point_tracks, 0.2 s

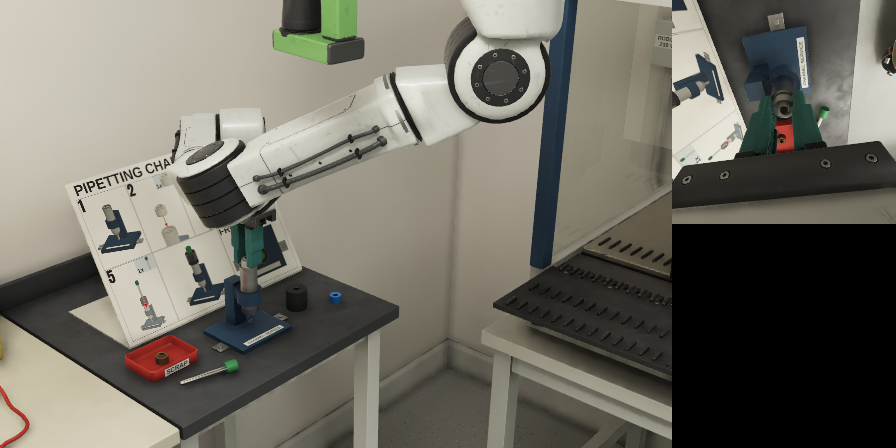R -151 56 1603, 0 92 40, 75 26 -61, 21. Base. Camera 840, 0 -92 -40
0: (244.3, 190.2, 1.555)
1: (238.7, 252.0, 1.615)
2: (255.2, 258.8, 1.590)
base: (0.000, 0.000, 0.000)

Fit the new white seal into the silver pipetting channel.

0: (244.5, 191.8, 1.556)
1: (240.0, 254.0, 1.615)
2: (254.1, 259.9, 1.593)
